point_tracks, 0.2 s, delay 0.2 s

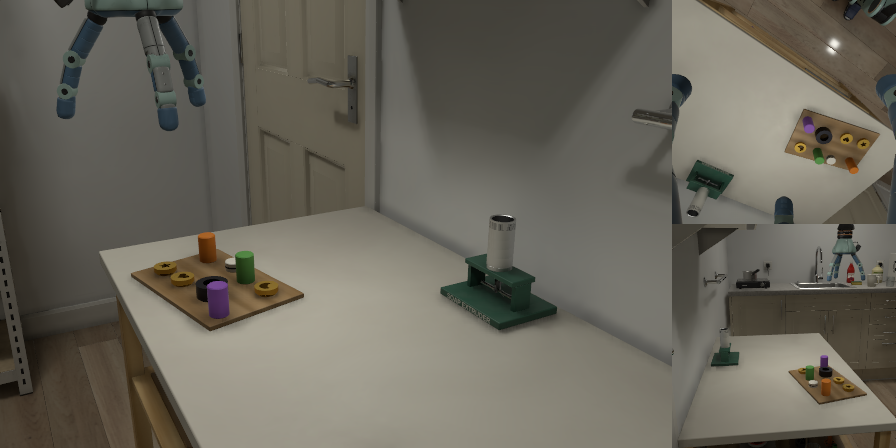R -199 -124 700, 1 95 33, -50 -28 82, 142, tips 0 -82 147, 71 41 147, -71 41 147. Base. Camera 454, -1 -95 -33
0: (131.0, -18.0, 0.661)
1: (166.9, 115.6, 0.634)
2: (124.5, 94.8, 0.766)
3: (0.000, -0.082, 0.147)
4: (0.071, 0.041, 0.147)
5: (-0.071, 0.041, 0.147)
base: (0.000, 0.000, 0.000)

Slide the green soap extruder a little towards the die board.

0: (132.0, -18.1, 0.661)
1: (167.9, 115.7, 0.634)
2: (125.3, 94.7, 0.766)
base: (0.039, -0.061, 0.003)
